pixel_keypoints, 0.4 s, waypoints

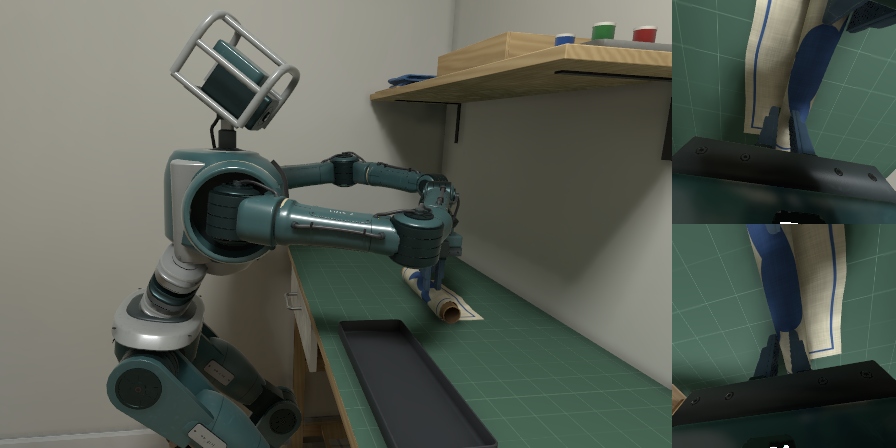R 222 140 1110, -3 98 20, 99 0 17, 16. L 233 111 1227, -3 98 18, -98 0 -18, 16. Base. Camera 396, 4 -98 -19

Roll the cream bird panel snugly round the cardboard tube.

R614516507602591506617590506 L585487523576555523589555522 B500500500
